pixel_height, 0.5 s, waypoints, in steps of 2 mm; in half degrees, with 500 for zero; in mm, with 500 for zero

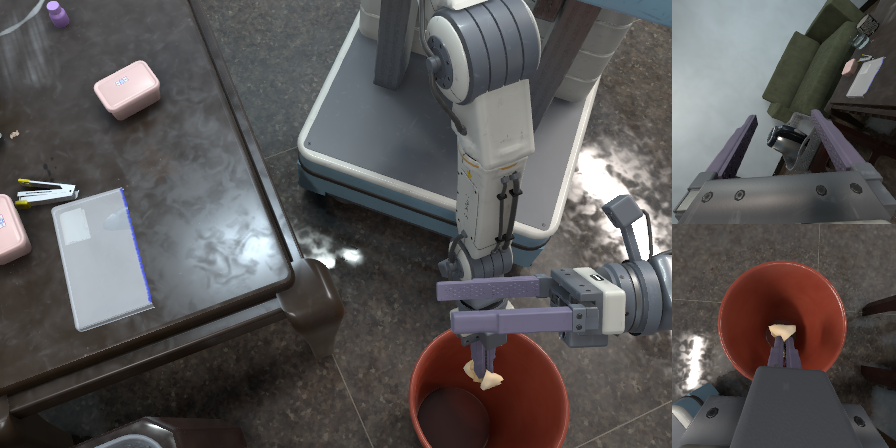R 230 990 194, 17 89 -42, -93 0 -38, 2. L 114 575 170, -100 4 -4, 1 82 57, 80. Camera 1380, 0 92 40, 100 -1 0

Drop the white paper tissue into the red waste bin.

R482367195500500500528 L456304403
